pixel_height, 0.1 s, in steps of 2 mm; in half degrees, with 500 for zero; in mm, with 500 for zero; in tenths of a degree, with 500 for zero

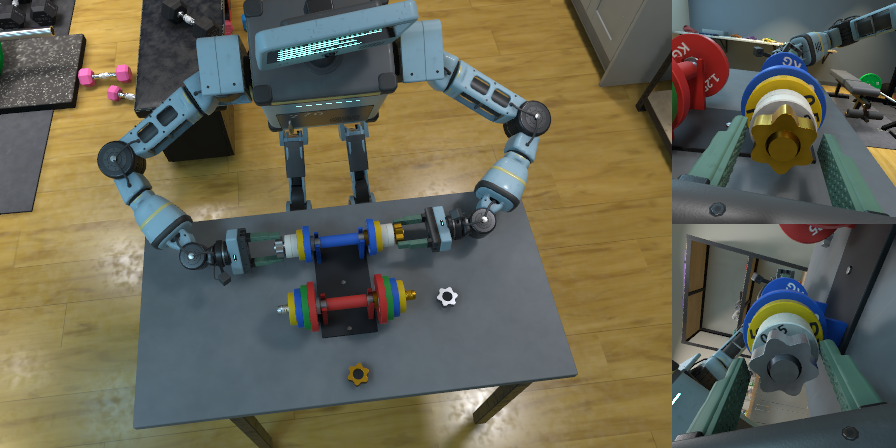R -181 1266 645, 99 0 12, 5 89 -46, 61. L 133 1266 681, -99 2 -11, -11 11 99, 61. Base. Camera 2151, -2 87 49, 100 2 0

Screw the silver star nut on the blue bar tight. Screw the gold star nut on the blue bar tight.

R276246442445500494500 L399232443555499506500 B500500500
